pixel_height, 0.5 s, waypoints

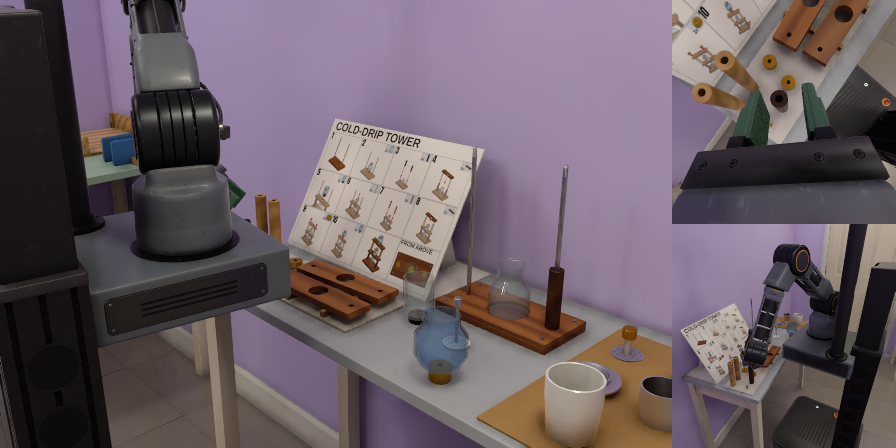R -213 431 1384, 76 63 -17, -13 -11 -99, 38. Base. Camera 588, -1 33 94, 100 2 0

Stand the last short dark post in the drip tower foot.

R223214119509512479500 B500500500
